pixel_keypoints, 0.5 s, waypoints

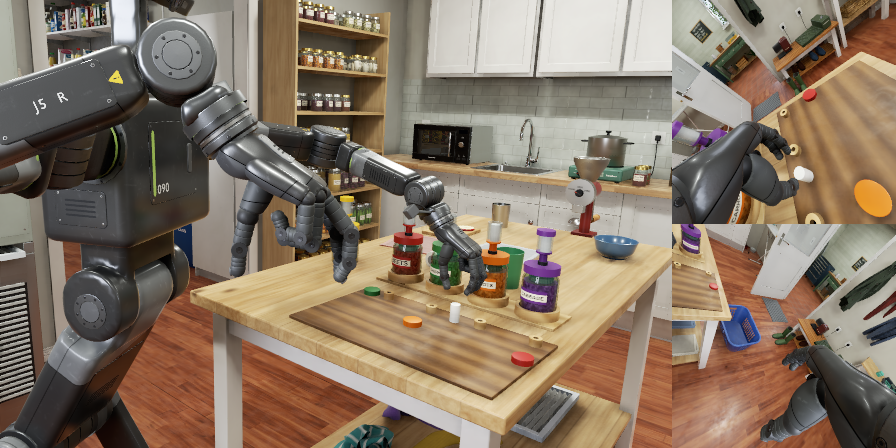R -48 43 567, -3 98 22, 100 3 1, 91, tips 15 -6 124, 24 100 125, 6 100 125, -10 41 66, -21 39 60. L 271 138 1219, -4 98 22, -83 -15 54, 35, tips 15 -22 125, 24 -71 125, 6 -72 125, -10 -40 66, -21 -39 59. Base. Camera 480, 3 -98 -21

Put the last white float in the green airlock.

R454385501397557500508562500t500500500i500500500m500500500r500500500l500500500 L623539509606611510631621507t500500500i500501500m500500500r500500500l500500500 B500500500
